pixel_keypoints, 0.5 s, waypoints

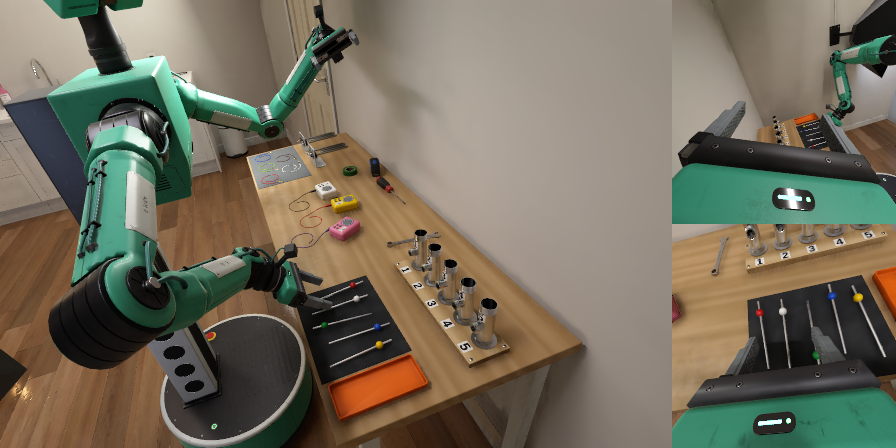R -35 168 888, 80 35 50, 29 51 -81, 78. L 2 -468 996, 16 60 -79, -85 48 19, 110. Camera 1497, -13 -82 -56

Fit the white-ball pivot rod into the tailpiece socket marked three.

R453599538491608512496627559 L493231500480265500520224500
